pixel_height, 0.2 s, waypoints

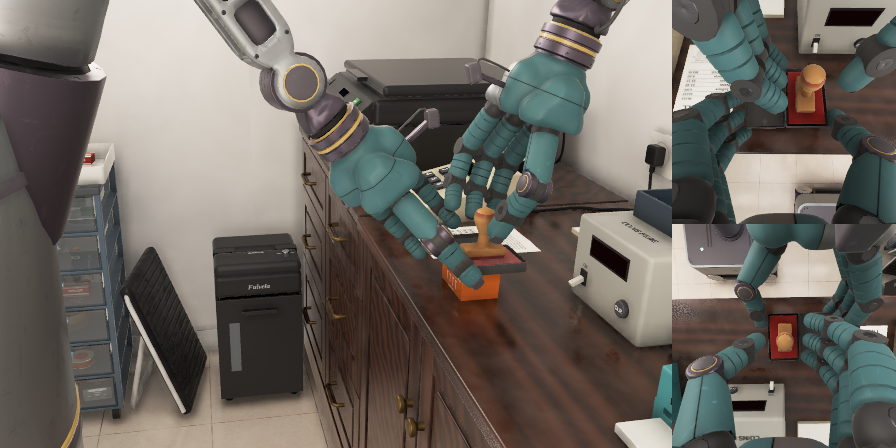R 224 341 975, -36 93 -6, -17 0 98, 65, tips 0 -48 232, 37 45 234, 0 45 234, -37 45 235. L 172 410 1003, 66 74 13, 19 0 -98, 141, tips 0 89 232, 37 -74 235, 0 -81 234, -37 -75 235. Camera 480, 0 35 94, 100 -1 0

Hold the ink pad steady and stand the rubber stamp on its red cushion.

R487211139500500500501t500500500i500500500m500500500r500500500 L445248070500500500485t500497500i500500500m500505500
